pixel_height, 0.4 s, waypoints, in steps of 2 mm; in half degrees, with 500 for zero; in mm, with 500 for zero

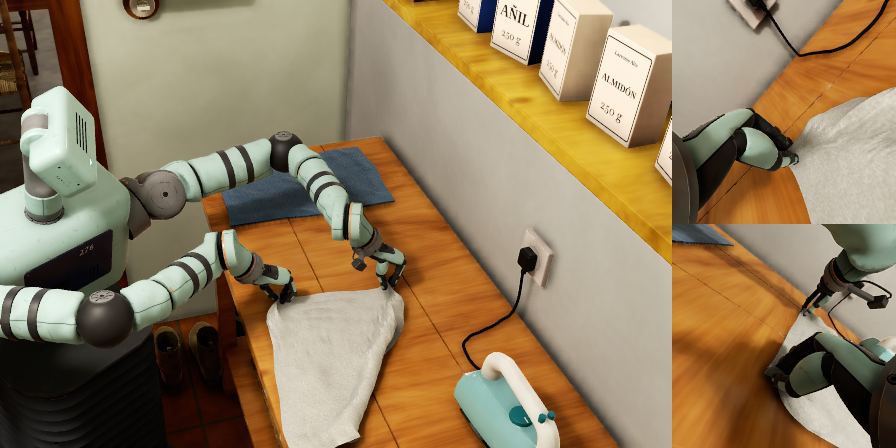R -86 1046 1166, 3 98 18, 99 -5 15, 0, tips 13 35 102, 17 48 105, 4 48 105. L 151 1040 1208, 1 100 -1, -95 0 -30, 0, tips 12 -31 105, 19 -42 105, 1 -42 106. Camera 1924, 2 59 81, 100 -4 0

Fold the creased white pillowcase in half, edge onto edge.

R276276467500497486499t500503499i500497498m500500500 L390264469495500493500t503476490i497515493m502509495
